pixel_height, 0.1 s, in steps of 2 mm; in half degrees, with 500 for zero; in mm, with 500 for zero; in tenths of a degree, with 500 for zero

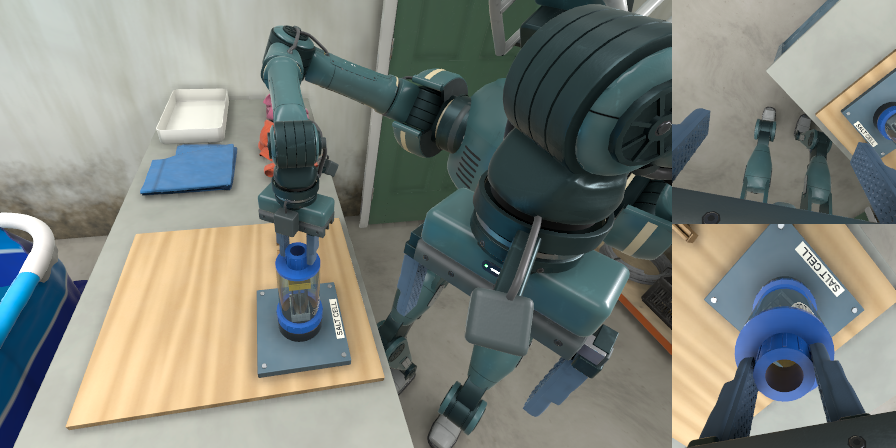R -47 443 442, 0 100 1, 93 0 -36, 40. L 120 263 162, 0 100 0, -70 0 71, 110. Base. Camera 1484, 3 65 76, 100 -4 0

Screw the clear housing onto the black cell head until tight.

R297253520499555500490 L466344610 B500500500
